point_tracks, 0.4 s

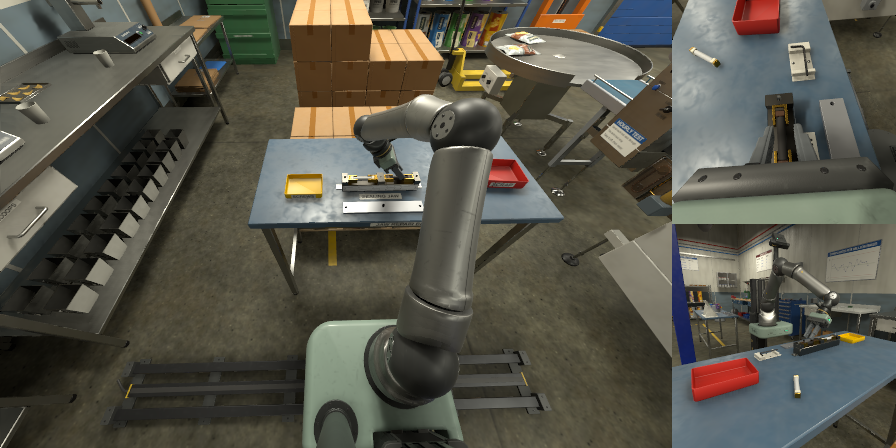R 233 -188 815, 64 44 63, 2 81 -58, 28. Base. Camera 632, 0 -58 -81
0: (382.5, 150.2, 0.740)
1: (398.0, 167.0, 0.829)
2: (400.4, 176.0, 0.801)
base: (0.000, 0.000, 0.000)

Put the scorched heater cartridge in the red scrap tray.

0: (381.6, 155.8, 0.762)
1: (396.8, 171.4, 0.852)
2: (399.1, 180.3, 0.824)
